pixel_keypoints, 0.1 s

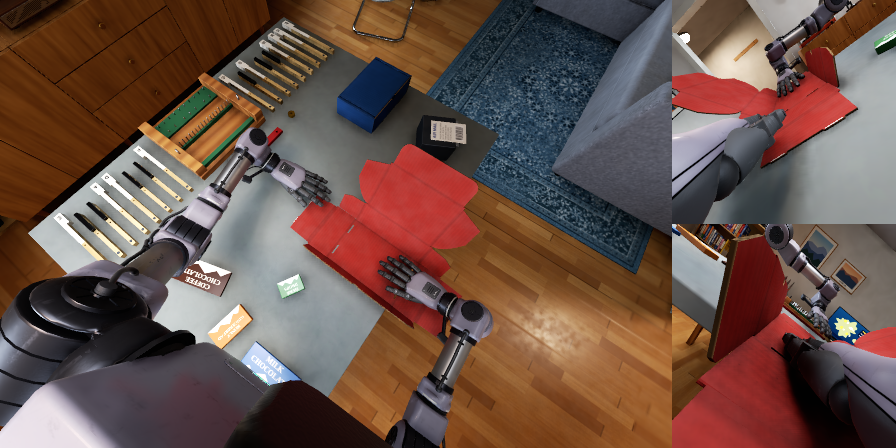R 205 196 789, -28 8 96, -74 -65 -16, 30, tips 55 104 74, 30 144 96, 5 154 101, -20 144 98, -44 122 85. L -114 -93 848, 28 44 86, -84 -32 43, 29, tips 55 -104 75, 30 -143 97, 5 -153 102, -20 -145 97, -44 -122 85. Base. Camera 1523, 0 -31 -95

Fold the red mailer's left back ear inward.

R585602509567599506559588511i499495505m500489511r501494506l500500500 L465407518475438513484441520t500500500i500500500m500500500r500500500l501500500 B500500500
